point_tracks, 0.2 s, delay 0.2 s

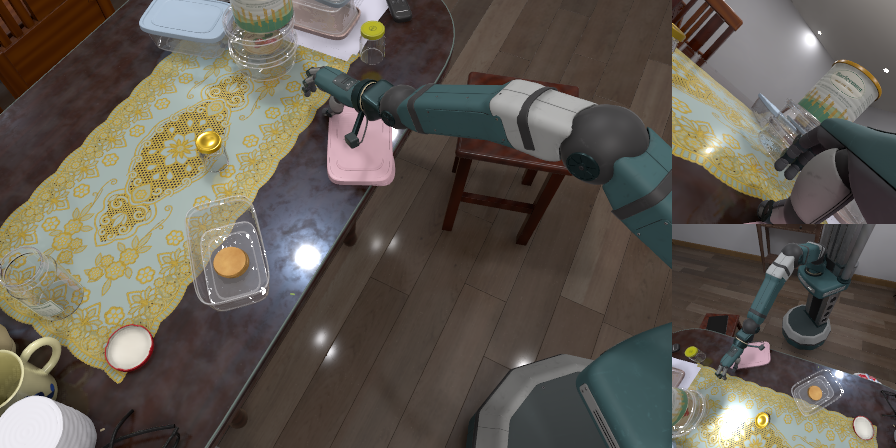R -36 -255 1096, -34 13 93, -62 -77 -12, 37, tips 15 21 124, 21 72 125, 4 73 125. Camera 840, -4 -51 -86
0: (337.0, 77.4, 0.984)
1: (325.9, 110.7, 1.099)
2: (308.7, 88.8, 1.093)
3: (0.015, 0.021, 0.124)
4: (0.021, 0.072, 0.125)
5: (0.004, 0.073, 0.125)

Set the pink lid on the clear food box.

0: (338.2, 77.4, 0.982)
1: (327.6, 111.4, 1.098)
2: (310.1, 89.3, 1.092)
3: (0.015, 0.021, 0.125)
4: (0.021, 0.072, 0.126)
